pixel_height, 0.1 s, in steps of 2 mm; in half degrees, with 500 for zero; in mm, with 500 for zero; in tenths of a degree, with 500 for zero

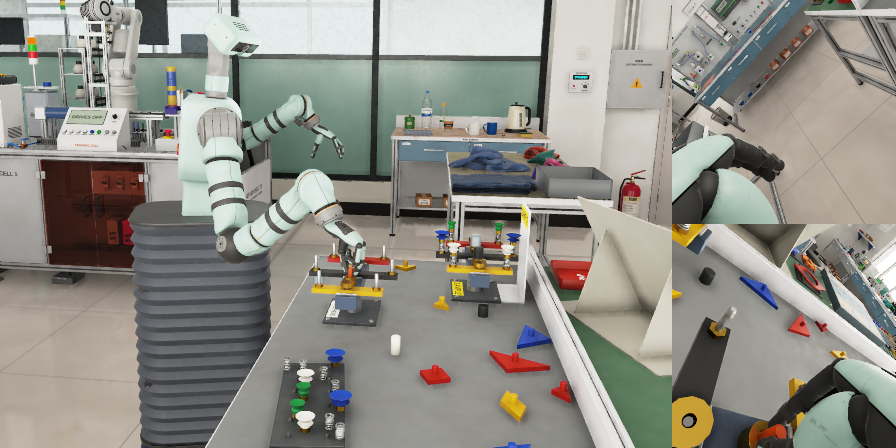R 37 460 1501, -1 100 2, 79 1 -62, 2, tips 14 29 104, 14 49 105, 5 38 53. L -30 343 2517, 0 100 0, -100 0 3, 81, tips 13 10 103, 18 -89 104, 3 -90 105. Base. Camera 1382, 0 23 97, 100 -1 0

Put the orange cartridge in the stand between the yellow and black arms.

R350270460500500500501t500498500i500501500m500500500 L326155519500500500500 B500500500
